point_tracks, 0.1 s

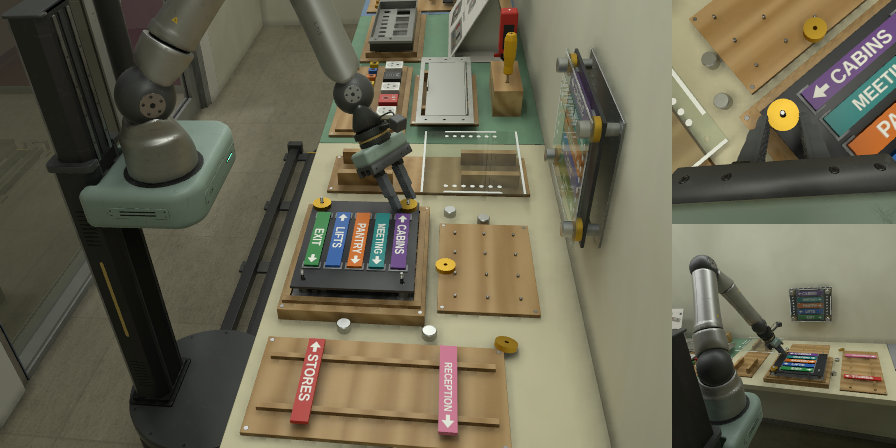R 129 -49 1285, 43 88 19, -70 46 -55, 32. Base. Camera 786, -7 -81 -59
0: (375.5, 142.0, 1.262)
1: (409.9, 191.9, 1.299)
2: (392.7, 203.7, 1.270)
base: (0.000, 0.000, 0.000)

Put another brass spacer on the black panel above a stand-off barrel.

0: (375.4, 143.0, 1.263)
1: (408.2, 193.9, 1.297)
2: (394.5, 203.4, 1.274)
base: (0.000, 0.000, -0.001)
